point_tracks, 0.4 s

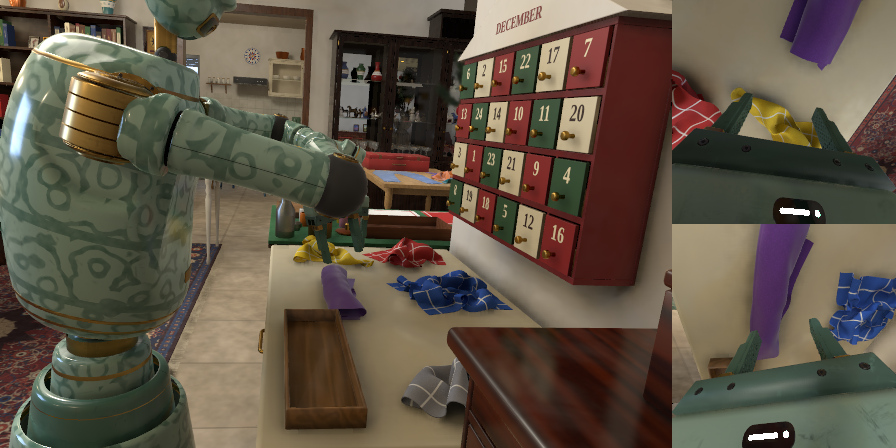R 14 59 1012, 22 96 17, 83 -28 48, 68. L 17 46 1200, -5 98 20, -99 -3 -11, 84. Base. Camera 1118, 6 -98 -21
0: (328.9, 195.5, 0.991)
1: (323.8, 257.4, 0.991)
2: (358.5, 244.5, 1.033)
10: (344.7, 193.8, 1.176)
11: (321.1, 240.8, 1.194)
12: (362.4, 242.0, 1.206)
base: (0.000, 0.000, 0.000)

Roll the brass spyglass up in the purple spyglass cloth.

0: (321.3, 196.5, 0.985)
1: (328.2, 258.6, 0.984)
2: (356.4, 239.8, 1.037)
10: (344.6, 193.8, 1.176)
11: (321.1, 240.8, 1.194)
12: (362.4, 242.0, 1.206)
